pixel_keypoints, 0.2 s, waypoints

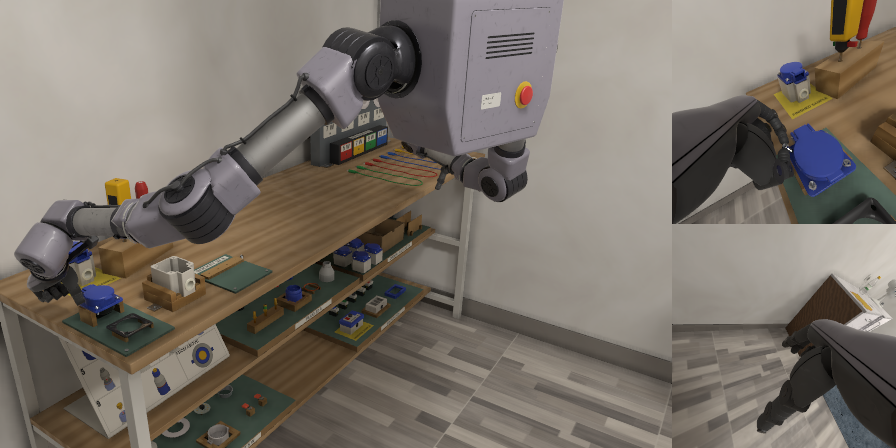R 365 -116 1784, -1 90 43, 99 -5 13, 96, tips 15 -12 123, 26 105 124, 5 106 125, -16 106 122, -40 102 103. L -535 156 1226, 22 76 61, 74 28 -61, 0, tips 15 -36 108, 22 -56 110, 5 -44 70, -11 -40 63, -27 -38 57. Base. Camera 1455, 1 -92 -39

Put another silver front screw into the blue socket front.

R624384500 L216549504246617501240610504t501498500i500501500m500500500r500500500l500500500 B500500500
